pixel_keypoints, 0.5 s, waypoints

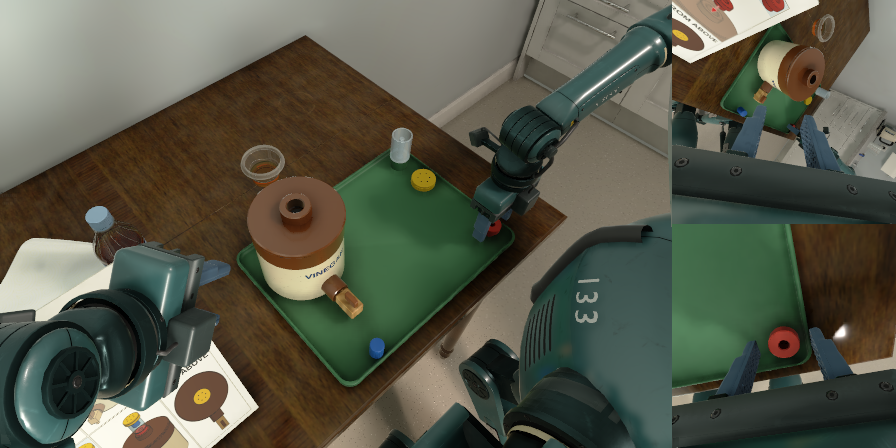R 269 -2 813, 3 57 82, 76 -55 36, 58. L -120 67 448, 22 -8 97, 24 -96 -13, 40. Base. Camera 707, -2 -57 -82

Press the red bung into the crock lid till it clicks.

R673430499650502512659491488
